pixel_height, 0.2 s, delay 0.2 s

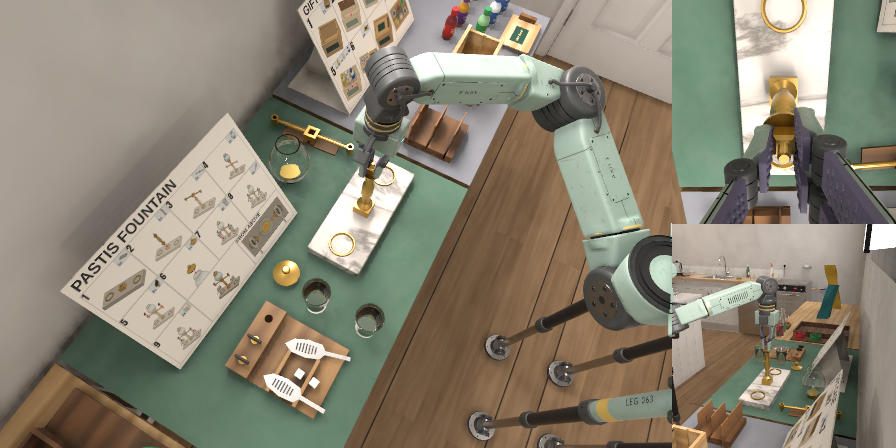R 107 758 495, 0 100 0, -87 0 49, 13. Base. Camera 961, 4 90 44, 100 -4 0

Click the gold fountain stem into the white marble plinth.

R372167202500500500520 B500500500
